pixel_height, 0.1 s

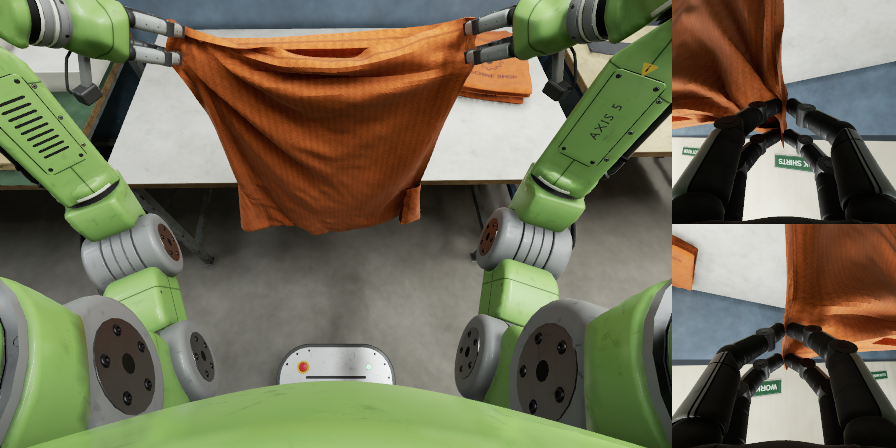R 214 290 459, -38 62 69, -88 0 -48, 0, tips 18 -5 148, 18 10 148, -18 7 148, -18 -8 148. L -250 289 452, 36 62 70, -89 0 46, 0, tips 19 8 148, 18 -8 149, -18 -10 148, -18 6 148. Base. Head 0 63. Camera 778, 0 89 45, 100 0 0

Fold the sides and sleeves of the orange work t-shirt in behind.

R469059451494504499500t500520489i500471485m500474485r500526485 L180061451494497501500t500480490i500530483m500527485r500471483
